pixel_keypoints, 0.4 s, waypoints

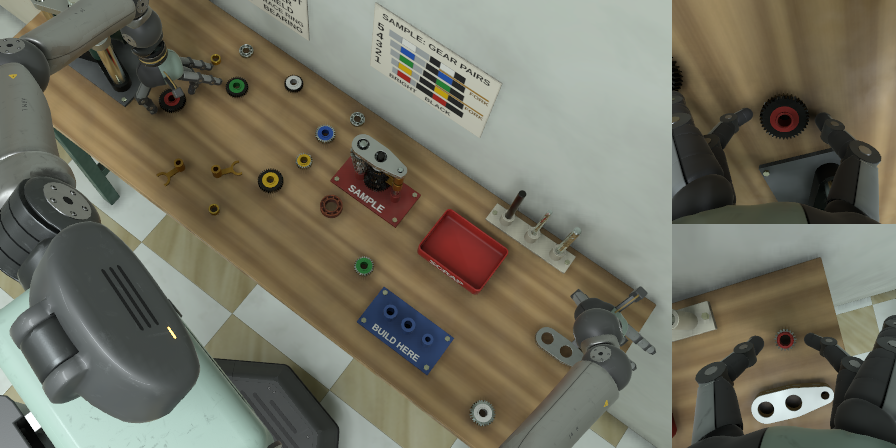R 505 175 1428, 35 0 94, 65 72 -25, 47, tips 0 -33 145, 23 103 129, 0 32 146, -23 103 129. L -354 -272 1615, 5 42 91, -86 47 -17, 74, tips 0 47 145, 23 -103 129, 0 -45 147, -23 -103 129. Base. Camera 1448, 0 -34 -94

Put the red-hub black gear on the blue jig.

R760647500748614501775656500t500500501i500500500m500500500r500500500 L322260501318324501354298501t500498500i500500499m500502500r500500499 B500500500
